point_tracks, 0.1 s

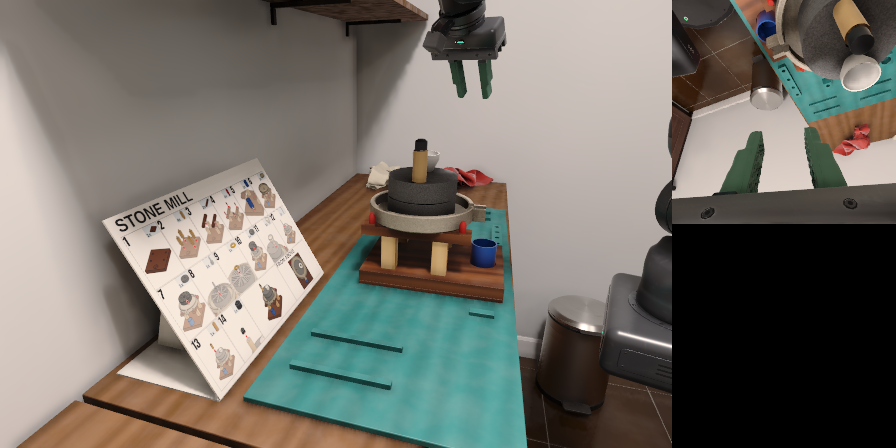R 246 -239 767, 35 63 69, -78 -21 59, 35. Camera 1258, -2 -94 -35
0: (463.3, 24.5, 0.684)
1: (488.2, 89.2, 0.751)
2: (458.4, 88.3, 0.783)

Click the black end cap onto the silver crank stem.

0: (474.8, 22.8, 0.677)
1: (499.3, 88.1, 0.743)
2: (468.8, 87.4, 0.775)
